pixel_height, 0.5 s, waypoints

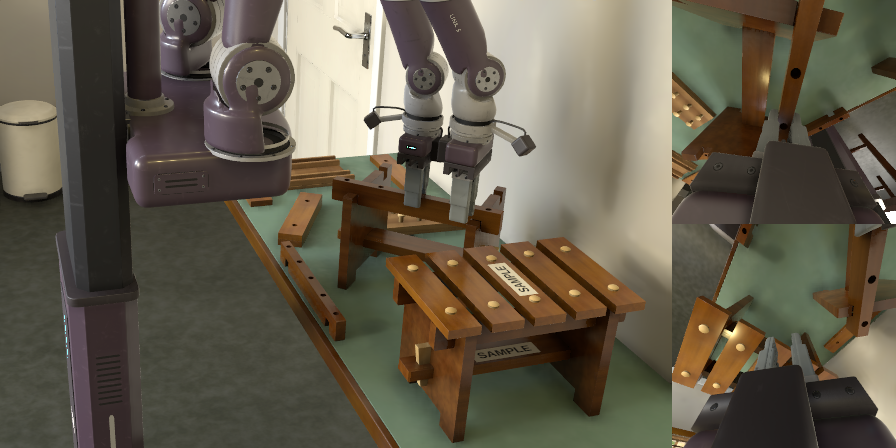R 228 589 1346, 0 100 1, 42 0 91, 23. L 172 642 1516, 0 100 0, -41 0 -91, 18. Base. Camera 842, 2 42 91, 100 -5 0

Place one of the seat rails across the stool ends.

R461209253501500500500 L414202188500500500482 B500500500
